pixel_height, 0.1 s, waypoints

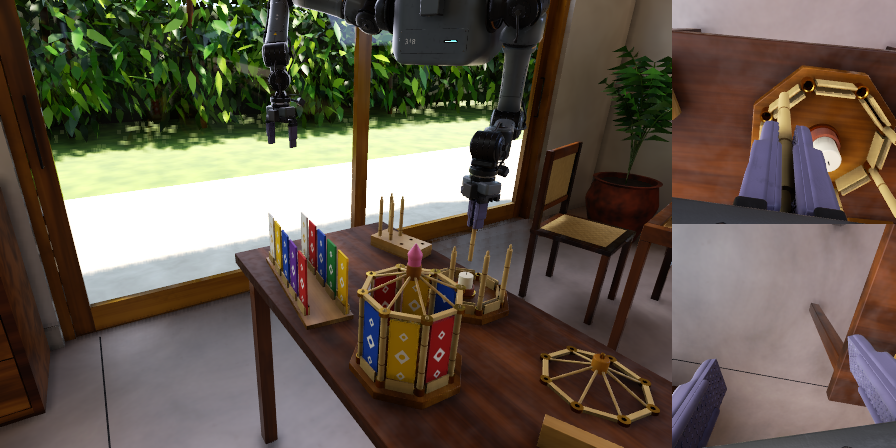R -188 297 1494, 0 100 0, 79 0 -61, 94. L 377 422 1053, -1 100 0, 41 0 -91, 11. Base. Camera 600, 0 38 93, 100 -1 0

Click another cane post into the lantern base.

R281141303 L497234169499481500489 B500500500
